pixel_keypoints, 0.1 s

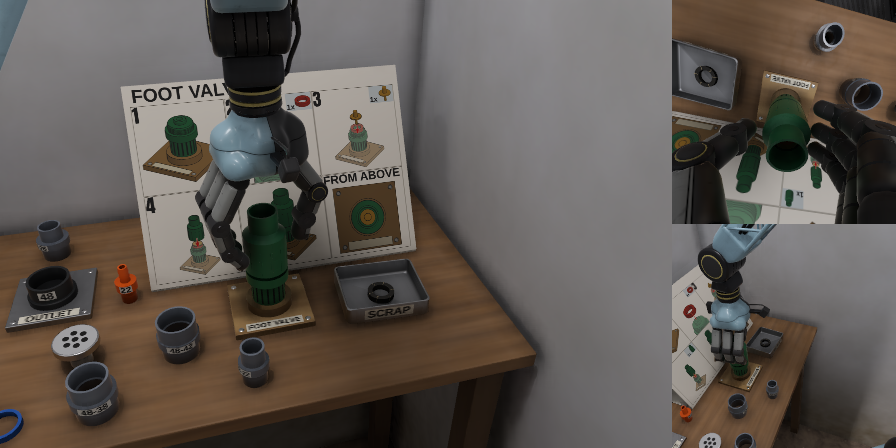R -92 13 743, 0 83 55, -91 23 -35, 69, tips 0 -47 176, 30 44 178, 0 45 178, -30 44 178. Camera 548, 0 -84 -55

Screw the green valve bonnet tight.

R422389501451492516406534485t500500499i500500500m500500500r500500500
